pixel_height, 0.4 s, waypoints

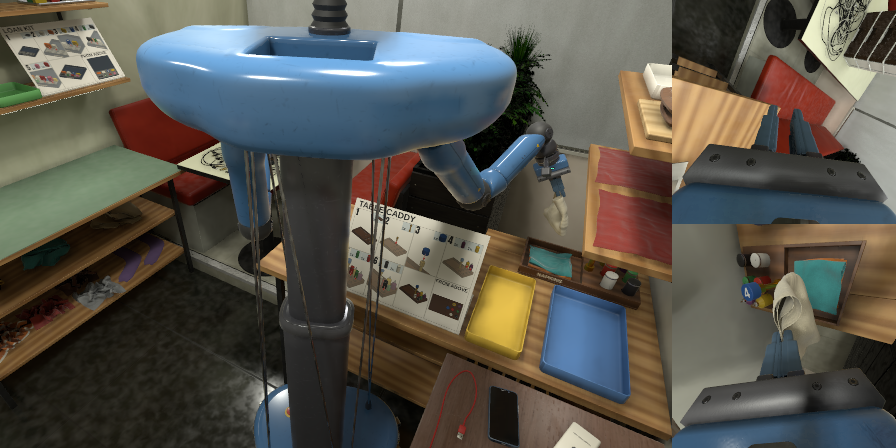R 757 638 1148, 51 85 -15, -81 53 24, 3. L -210 616 1328, 8 79 61, 10 -62 78, 20. Base. Camera 915, 1 56 83, 100 -2 0

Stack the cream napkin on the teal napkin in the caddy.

R581224194498530495497 L273157299 B500500500
